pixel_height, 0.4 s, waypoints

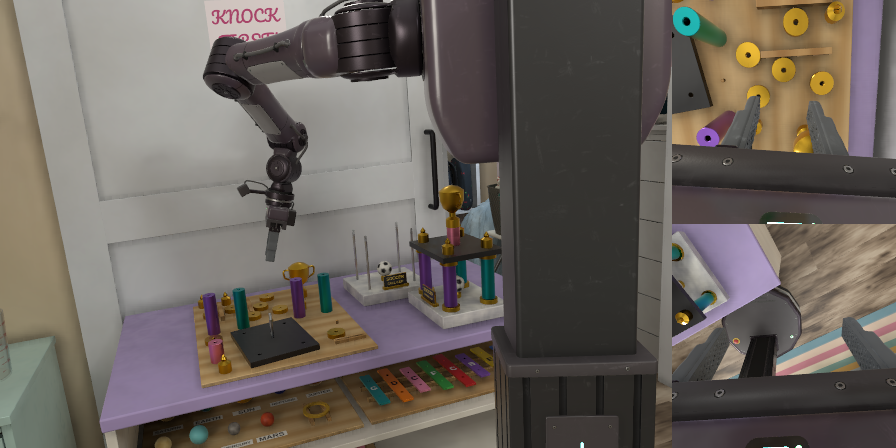R 494 124 1095, 0 100 0, 99 0 -12, 110. L -189 316 1231, -27 96 -4, -15 0 99, 45. Base. Camera 459, -2 21 98, 100 9 0

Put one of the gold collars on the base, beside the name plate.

R579150336500500500500 L209285085498499516500 B500500500
